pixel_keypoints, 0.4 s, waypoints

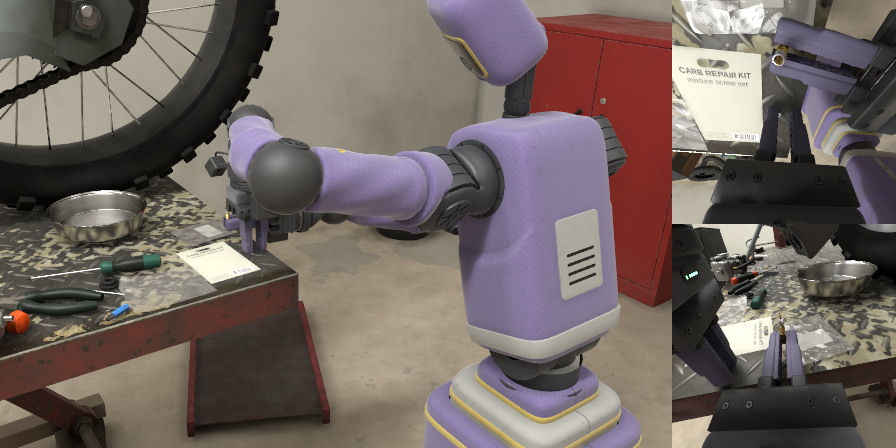R -163 -2 1072, -89 16 -42, -45 -36 82, 5. L -123 28 1028, -2 92 40, 82 -21 52, 12. Camera 447, 2 -92 -39

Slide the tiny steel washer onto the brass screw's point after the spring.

R465479500399499502394493498 L415411499427521499408528499
